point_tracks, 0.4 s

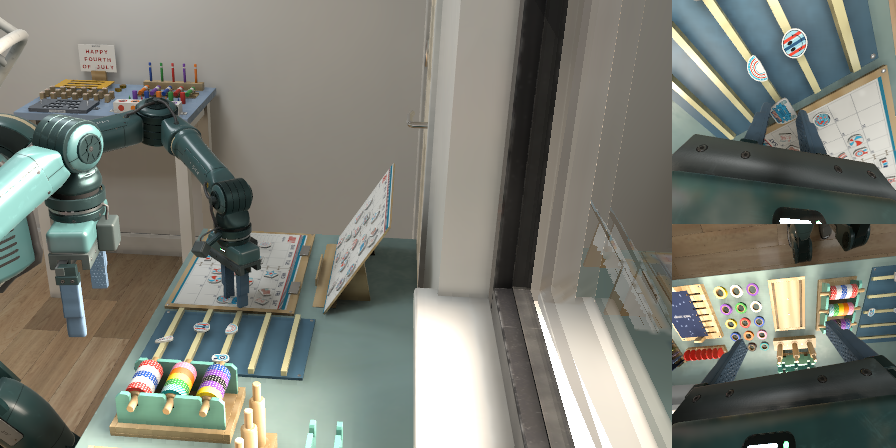R -311 98 996, -2 91 41, -5 -41 91, 110. L -194 140 1536, -2 91 41, -64 -32 70, 36. Base. Camera 795, 2 -91 -41
0: (76.5, 213.0, 0.947)
1: (74.8, 328.0, 0.937)
2: (99.3, 276.4, 1.055)
10: (232.5, 239.0, 1.487)
11: (226.8, 289.5, 1.555)
12: (242.9, 300.7, 1.516)
base: (0.000, 0.000, 0.000)

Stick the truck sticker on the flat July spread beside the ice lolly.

10: (241.2, 227.8, 1.571)
11: (236.1, 276.4, 1.639)
12: (250.2, 285.9, 1.603)
